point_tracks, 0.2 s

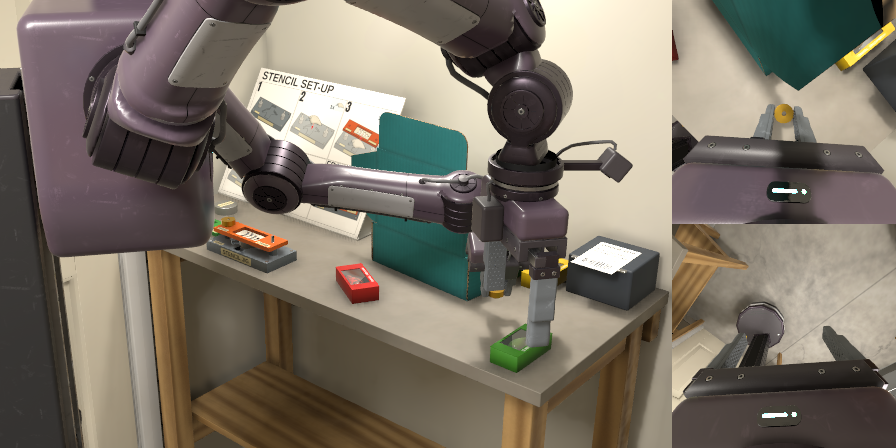R 178 80 940, 0 92 38, 19 37 -91, 110. L 266 106 1568, 1 66 75, 100 -4 3, 26. Base. Camera 753, -1 -93 -38
0: (522.6, 190.6, 0.895)
1: (491.8, 275.9, 0.999)
2: (539.0, 335.1, 0.881)
10: (504.5, 239.7, 1.478)
11: (509.1, 286.2, 1.568)
12: (481.5, 287.4, 1.567)
base: (0.000, 0.000, 0.000)

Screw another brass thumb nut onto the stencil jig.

0: (521.0, 189.8, 0.895)
1: (490.8, 275.4, 1.000)
2: (537.8, 334.3, 0.881)
10: (468.6, 233.0, 1.472)
11: (475.0, 277.9, 1.564)
12: (453.0, 279.0, 1.565)
